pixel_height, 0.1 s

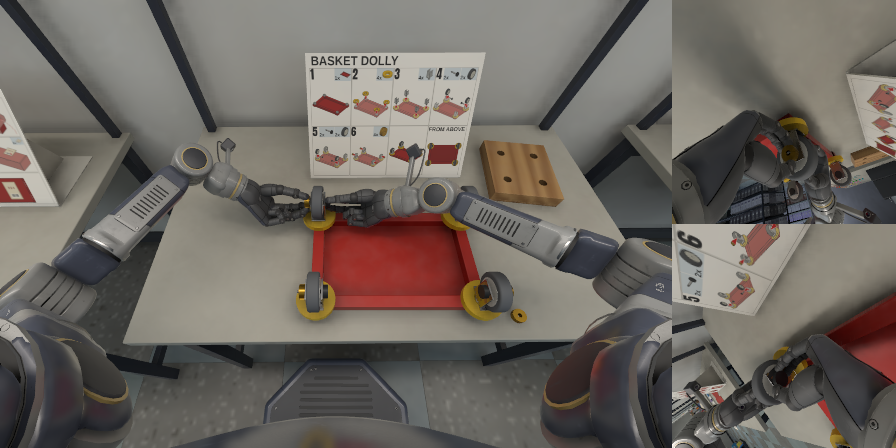R -10 513 389, -100 0 1, 1 92 40, 18, tips 14 28 124, 24 61 125, 6 62 125, -10 43 56, -22 42 51. L -74 512 387, 100 3 -1, 3 -99 10, 18, tips 15 -29 123, 25 -63 126, 7 -61 125, -10 -43 56, -22 -42 51. Base. Head 0 57. Camera 598, 0 84 54, 100 0 0

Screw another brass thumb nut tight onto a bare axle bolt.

R330201086461500501485t501516495i499492497m500491496r500500500l501499501 L303202086526501500485t502485495i498512496m500504499r500500500l501501501 B500500500
